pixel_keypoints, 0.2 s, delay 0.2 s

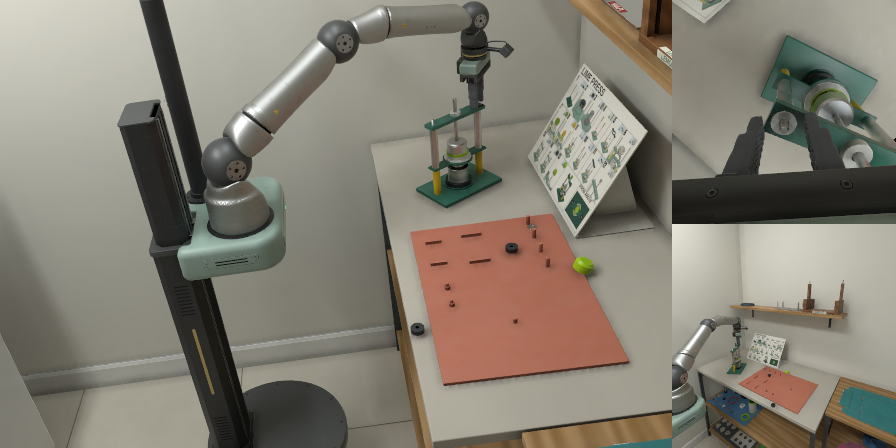R 370 -325 1997, 14 83 54, -45 54 -72, 36. Base. Camera 1086, -13 -83 -54

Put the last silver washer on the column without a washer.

R638235489 B500500500
